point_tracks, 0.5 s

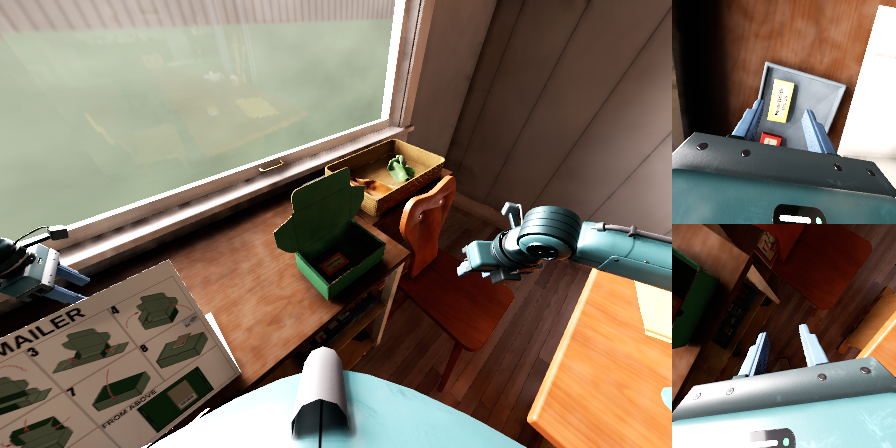R 305 105 524, 2 44 90, 100 4 -4, 43. L -602 156 560, 20 62 76, 57 55 -60, 54. Base. Camera 612, 0 -74 -67
0: (507.7, 252.5, 0.417)
1: (459.0, 269.8, 0.526)
2: (488.0, 271.1, 0.523)
10: (17.7, 263.9, 0.469)
11: (77.9, 300.9, 0.537)
12: (80.4, 278.2, 0.582)
base: (0.000, 0.000, 0.000)

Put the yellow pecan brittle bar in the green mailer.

0: (507.7, 252.6, 0.417)
1: (459.0, 269.8, 0.526)
2: (488.1, 271.1, 0.523)
10: (15.1, 266.0, 0.469)
11: (75.4, 302.8, 0.538)
12: (78.0, 279.8, 0.582)
